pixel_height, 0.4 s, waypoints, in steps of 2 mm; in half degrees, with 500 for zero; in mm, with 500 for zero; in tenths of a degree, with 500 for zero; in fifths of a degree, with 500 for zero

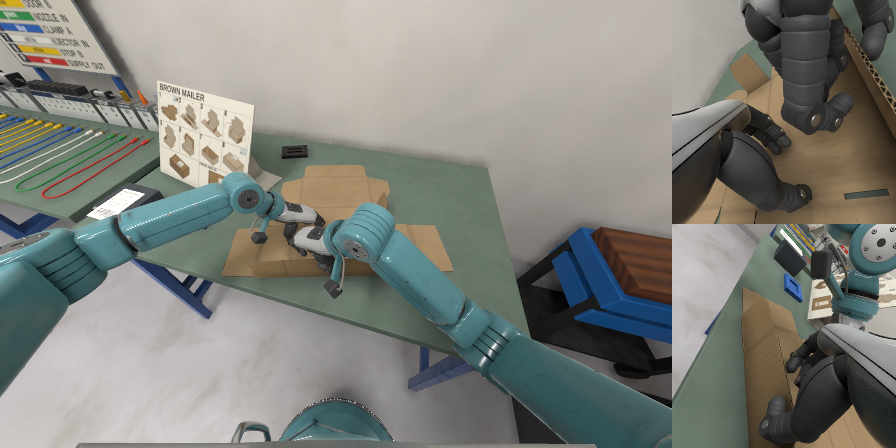R -53 445 278, -3 100 9, -80 -7 59, 21, tips 17 22 106, 17 73 107, 6 44 75. L -83 485 374, 1 100 0, -90 1 -44, 51, tips 15 -14 124, 21 -79 125, 4 -81 125. Base. Head 0 49. Camera 1302, 0 75 66, 100 0 0

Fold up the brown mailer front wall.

R339252421487500500499t497501500i500500500m500500500 L304240403499500501501t496501500i500498500m501502500
